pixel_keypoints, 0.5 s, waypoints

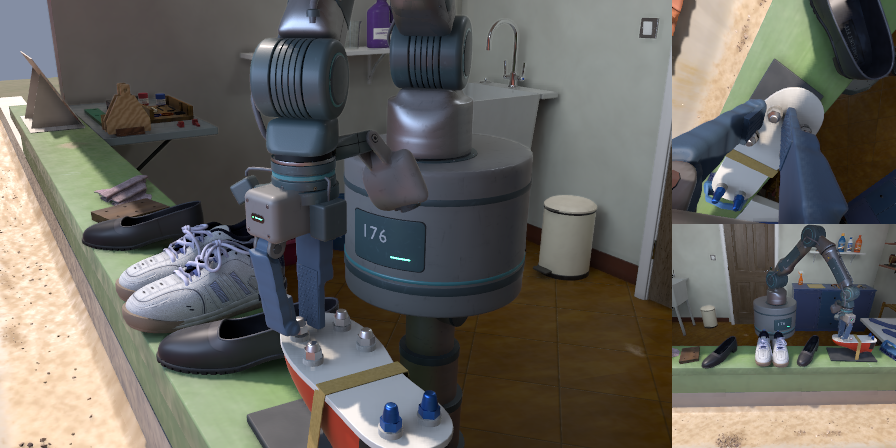R -30 97 708, 1 94 33, 71 -24 66, 24. Base. Camera 470, -1 -95 -33

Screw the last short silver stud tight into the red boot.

R456475503467647497453622509 B500500500
